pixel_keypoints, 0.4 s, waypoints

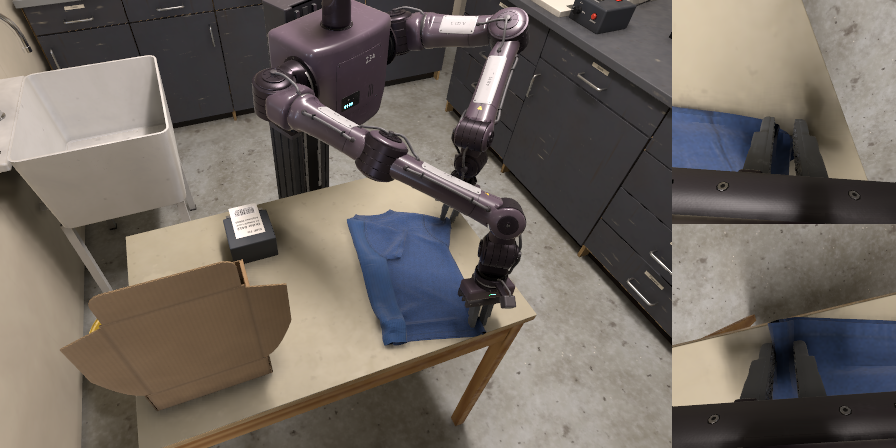R 335 228 1068, -3 82 57, -98 10 -19, 17. L 321 -21 1293, -9 66 75, 98 19 -5, 17. Base. Camera 1759, 0 -67 -74

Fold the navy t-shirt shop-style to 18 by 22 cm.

R648585501643641500632643501 L622443500613488500604486500 B500500500
